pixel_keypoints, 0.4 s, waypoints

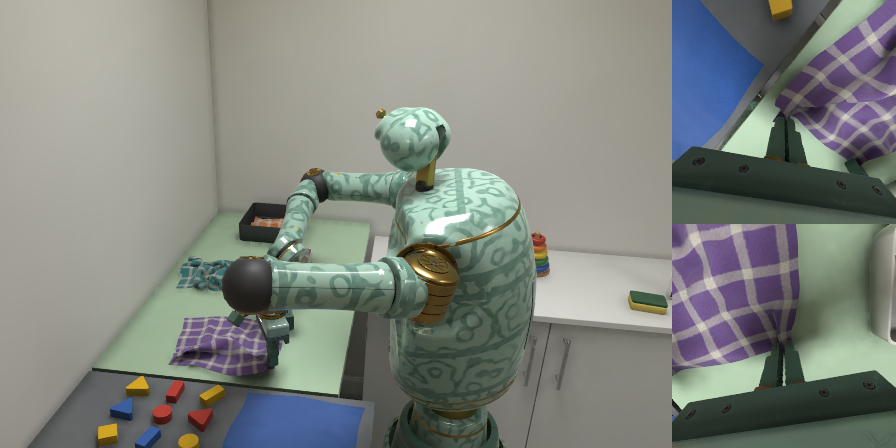R -125 258 1496, -4 91 40, 15 -39 91, 6. L -140 298 1329, -2 91 41, -34 -39 85, 2. Base. Camera 857, 3 -91 -40

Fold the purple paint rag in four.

R449591501448657503450651498 L435630500435696498437703502 B500500500
